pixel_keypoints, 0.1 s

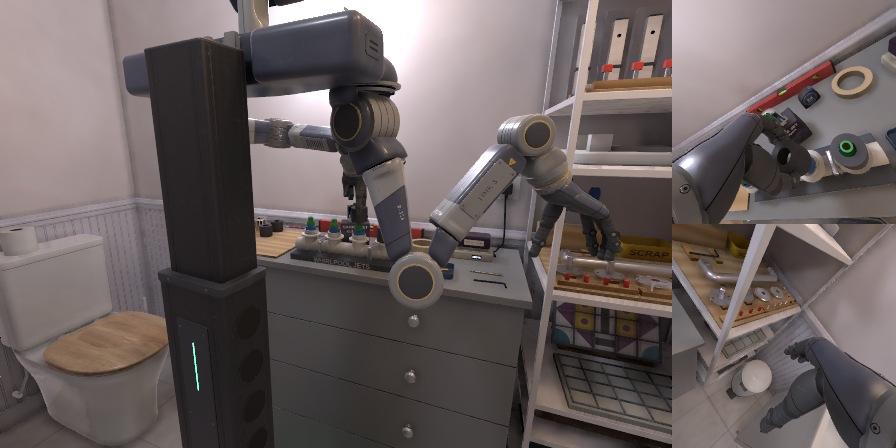R 426 50 633, 0 97 24, 100 0 2, 96, tips 15 -12 123, 21 106 124, 4 106 125, -13 107 122, -28 104 102. L 74 -46 1075, 0 97 24, -15 24 -96, 45, tips 15 -15 124, 24 -75 125, 7 -76 125, -10 -42 56, -22 -42 51. Base. Camera 388, -1 -97 -24

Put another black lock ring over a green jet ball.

R738443501697539500758539500 L522429506521489512523484499t501485498i499507499m500507499r500500501l500500500 B500500500
